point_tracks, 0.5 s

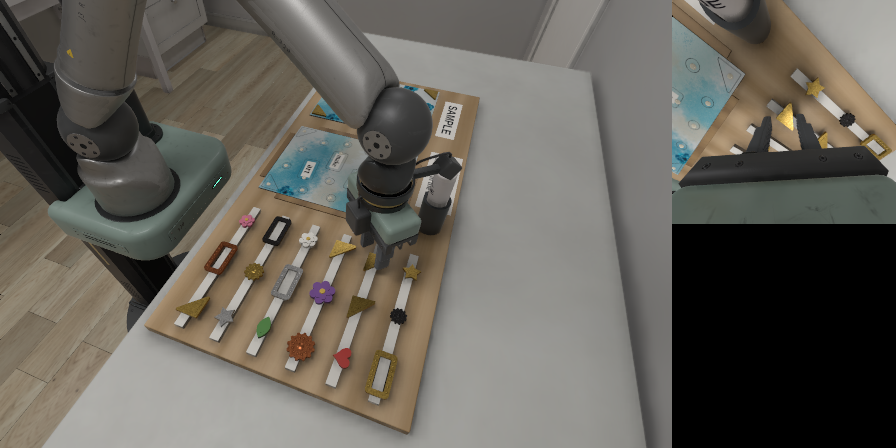R 59 40 548, -1 63 78, 42 71 -57, 35. Camera 503, 1 -63 -78
0: (382.3, 194.7, 0.455)
1: (365.2, 236.0, 0.564)
2: (382.7, 263.2, 0.532)

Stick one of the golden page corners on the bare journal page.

0: (381.7, 202.4, 0.465)
1: (367.3, 245.0, 0.570)
2: (379.7, 264.6, 0.547)
